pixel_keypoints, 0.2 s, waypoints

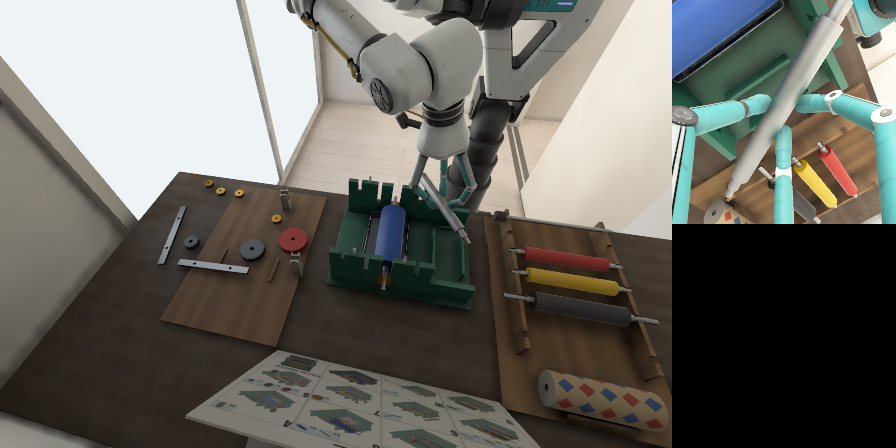R 219 -50 632, 27 58 77, 93 -36 -5, 23, tips 0 -19 203, 16 8 199, -15 8 200. Base. Camera 644, -4 -63 -77

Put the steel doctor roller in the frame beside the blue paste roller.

R554395514558463511572459502t500510497i498494498m502494499
